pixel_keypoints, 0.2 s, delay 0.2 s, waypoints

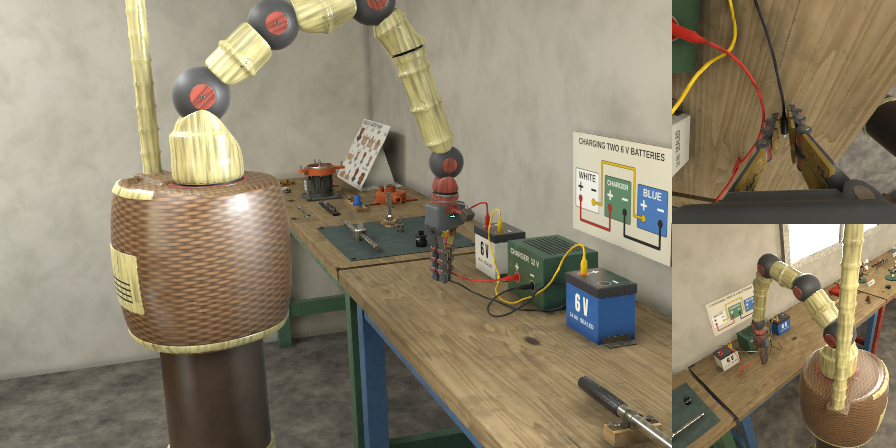R 265 121 2024, 1 97 26, -81 16 -57, 11. Base. Camera 643, -6 -97 -22

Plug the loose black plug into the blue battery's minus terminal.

R610472490609541490602541497 B500499500
